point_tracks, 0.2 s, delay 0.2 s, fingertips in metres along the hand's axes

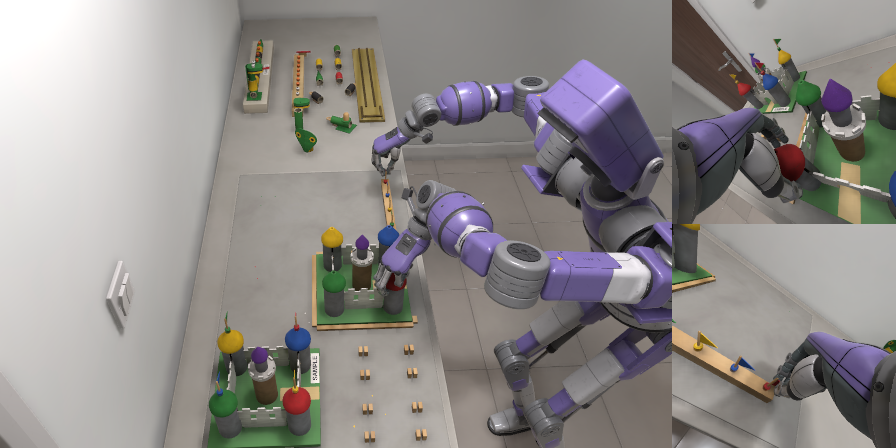R 147 -159 1701, 2 72 69, -100 2 1, 0, tips 15 40 126, 24 54 126, 7 53 126, -10 40 67. L 135 128 1325, 2 70 71, 73 -50 47, 64, tips 15 -7 124, 24 -85 125, 6 -85 125, -10 -42 61. Base. Camera 1976, -2 -72 -69
0: (386.4, 135.6, 1.618)
1: (388.0, 169.1, 1.701)
2: (381.3, 169.2, 1.701)
3 thumb: (0.015, 0.040, 0.126)
4 index: (0.024, 0.054, 0.126)
5 middle: (0.007, 0.053, 0.126)
6 ring: (-0.010, 0.040, 0.067)
10: (396.4, 243.5, 1.240)
11: (405.8, 268.8, 1.345)
12: (381.3, 288.7, 1.306)
13 thumb: (0.015, -0.007, 0.124)
14 index: (0.024, -0.085, 0.125)
15 middle: (0.006, -0.085, 0.125)
16 ring: (-0.010, -0.042, 0.061)
base: (0.000, 0.000, 0.000)

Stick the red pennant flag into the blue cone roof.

0: (386.5, 134.8, 1.616)
1: (388.1, 168.4, 1.699)
2: (381.4, 168.5, 1.699)
3 thumb: (0.015, 0.047, 0.122)
4 index: (0.023, 0.052, 0.125)
5 middle: (0.006, 0.049, 0.125)
6 ring: (-0.010, 0.040, 0.062)
10: (396.5, 242.7, 1.238)
11: (405.9, 268.1, 1.343)
12: (381.3, 288.1, 1.304)
13 thumb: (0.015, -0.008, 0.124)
14 index: (0.023, -0.086, 0.125)
16 ring: (-0.010, -0.040, 0.066)
